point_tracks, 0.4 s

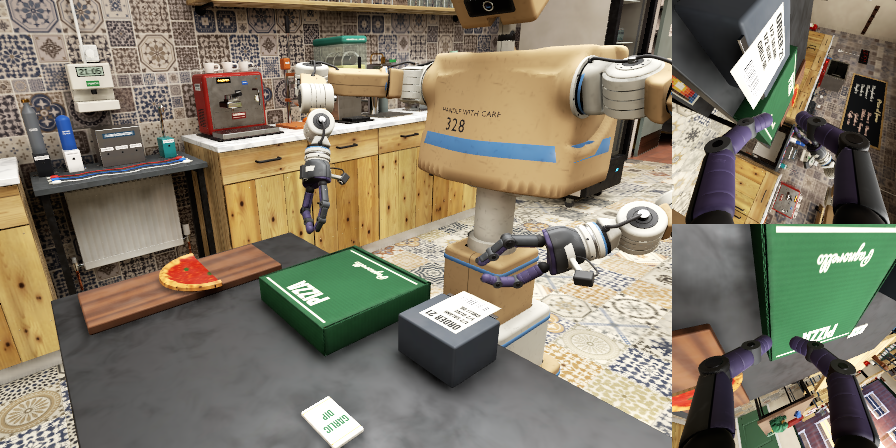R -48 4 957, -3 98 -19, 52 -15 -84, 18, tips 0 -21 146, 0 14 147. L 258 77 730, -93 30 24, -38 -76 -53, 24, tips 0 20 146, 0 -20 146. Base. Camera 465, -4 -94 -35
0: (315.7, 173.1, 0.980)
1: (309.5, 225.8, 0.973)
2: (317.6, 223.3, 0.941)
3: (0.000, -0.021, 0.146)
4: (0.000, 0.014, 0.147)
10: (560.6, 248.1, 0.701)
11: (484.1, 258.7, 0.718)
12: (489.0, 276.8, 0.741)
13: (0.000, 0.020, 0.146)
14: (0.000, -0.020, 0.146)
base: (0.000, 0.000, 0.000)

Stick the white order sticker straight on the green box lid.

0: (315.5, 173.3, 0.980)
1: (311.1, 225.4, 0.965)
2: (315.4, 224.2, 0.949)
3: (0.000, -0.012, 0.146)
4: (0.000, 0.012, 0.147)
10: (564.9, 280.6, 0.729)
11: (491.5, 280.9, 0.738)
12: (493.1, 300.7, 0.758)
13: (0.000, 0.020, 0.147)
